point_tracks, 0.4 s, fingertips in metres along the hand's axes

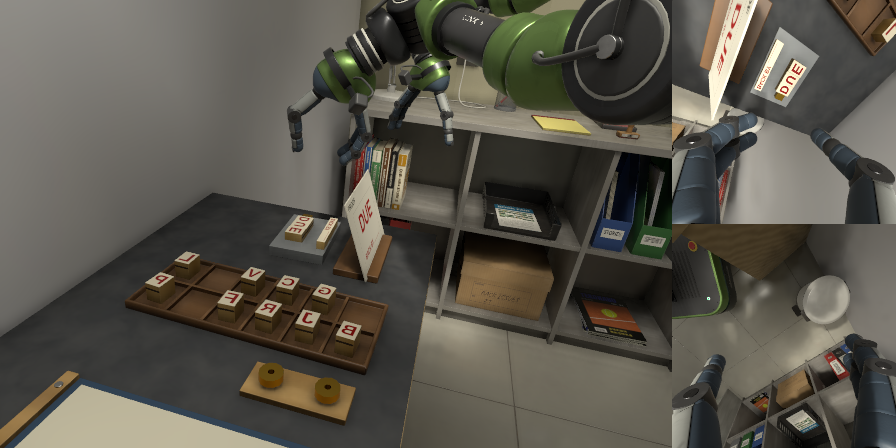R 185 -205 998, -8 90 43, -69 -36 63, 126, tips 0 -75 146, 12 74 147, -12 74 147. L -21 -119 714, -30 75 59, -94 -15 -30, 58, tips 0 38 145, 12 -37 147, -12 -37 146. Base. Camera 363, 8 -90 -44
0: (428.8, 72.4, 0.946)
1: (447.8, 137.6, 0.952)
2: (394.0, 122.0, 1.044)
3 thumb: (0.000, -0.075, 0.146)
4 index: (0.012, 0.074, 0.147)
5 middle: (-0.012, 0.074, 0.147)
10: (345.7, 74.8, 0.644)
11: (297.2, 141.9, 0.703)
12: (344.6, 151.8, 0.726)
13 thumb: (0.000, 0.038, 0.145)
14 index: (0.012, -0.037, 0.147)
15 middle: (-0.012, -0.037, 0.146)
base: (0.000, 0.000, 0.000)

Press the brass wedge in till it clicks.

0: (428.7, 72.3, 0.946)
1: (447.8, 137.5, 0.952)
2: (393.9, 121.9, 1.044)
10: (367.2, 58.3, 0.582)
11: (309.5, 124.9, 0.654)
12: (360.5, 135.9, 0.680)
13 thumb: (0.000, 0.039, 0.145)
14 index: (0.012, -0.038, 0.147)
15 middle: (-0.012, -0.038, 0.146)
base: (0.000, 0.000, 0.001)
